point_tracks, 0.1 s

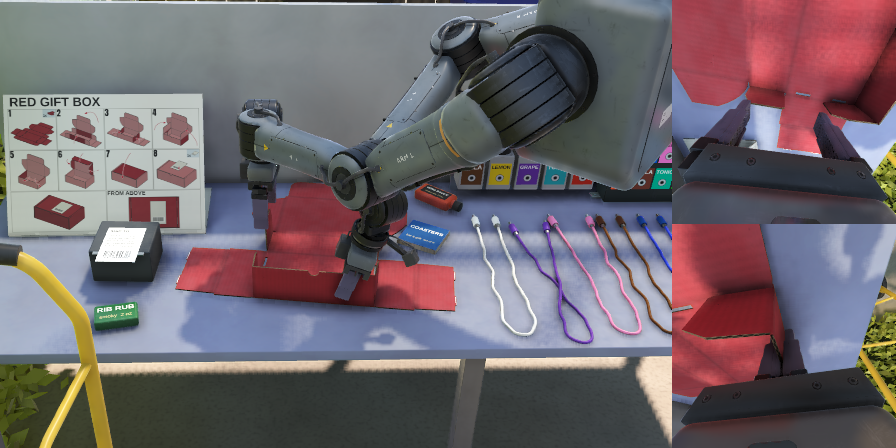R 15 127 1539, -33 77 55, -10 55 -83, 7. L -145 -30 1644, -2 83 55, -9 55 -83, 90. Base. Camera 997, 2 -83 -56
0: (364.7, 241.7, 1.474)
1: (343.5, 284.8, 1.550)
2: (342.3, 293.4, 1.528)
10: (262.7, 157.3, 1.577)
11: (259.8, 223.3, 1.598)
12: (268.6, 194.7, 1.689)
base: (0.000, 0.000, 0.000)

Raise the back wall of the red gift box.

0: (365.2, 243.7, 1.479)
1: (343.9, 287.4, 1.553)
2: (343.0, 293.8, 1.537)
10: (265.6, 158.6, 1.610)
11: (262.6, 223.2, 1.632)
12: (271.2, 195.0, 1.723)
